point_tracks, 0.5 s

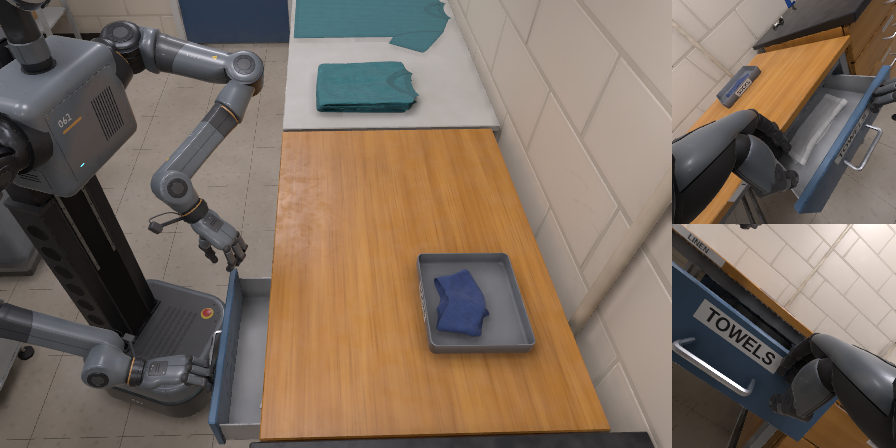R -315 366 1165, 54 55 63, 84 -39 -38, 28, tips 17 24 124, 26 69 125, 6 68 124, -15 69 121. L -275 91 1195, -4 67 74, -93 -29 21, 28, tips 17 -24 123, 26 -69 125, 6 -69 124, -15 -69 121. Base. Camera 1855, 0 -68 -74
0: (162.7, 358.8, 1.089)
1: (194.0, 380.8, 1.174)
2: (208.9, 375.4, 1.156)
3: (0.017, 0.024, 0.124)
4: (0.026, 0.069, 0.125)
5: (0.006, 0.068, 0.124)
6: (-0.015, 0.069, 0.121)
10: (214.5, 227.7, 1.106)
11: (212.7, 257.3, 1.200)
12: (230.3, 263.5, 1.190)
13: (0.017, -0.024, 0.123)
14: (0.026, -0.069, 0.125)
15: (0.006, -0.069, 0.124)
16: (-0.015, -0.069, 0.121)
base: (0.000, 0.000, 0.000)

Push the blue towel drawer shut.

0: (209.4, 358.5, 1.092)
1: (238.0, 380.3, 1.176)
2: (254.3, 374.3, 1.156)
3: (0.017, 0.024, 0.123)
5: (0.006, 0.076, 0.126)
6: (-0.014, 0.069, 0.121)
10: (214.8, 227.7, 1.106)
11: (212.9, 257.3, 1.200)
12: (230.6, 263.5, 1.190)
14: (0.026, -0.070, 0.124)
16: (-0.014, -0.069, 0.121)
